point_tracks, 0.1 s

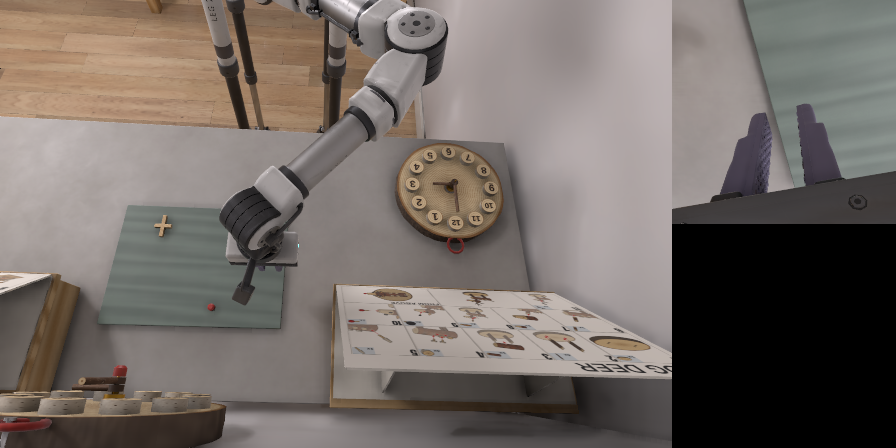R -124 77 695, -6 37 93, -100 -3 -5, 21. Base. Camera 1558, 5 -38 -92
0: (261.1, 243.2, 0.584)
1: (280.2, 263.9, 0.696)
2: (258.5, 263.4, 0.694)
base: (0.000, 0.000, 0.000)

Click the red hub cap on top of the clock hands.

0: (218.6, 264.8, 0.572)
1: (245.0, 282.5, 0.684)
2: (222.8, 281.8, 0.682)
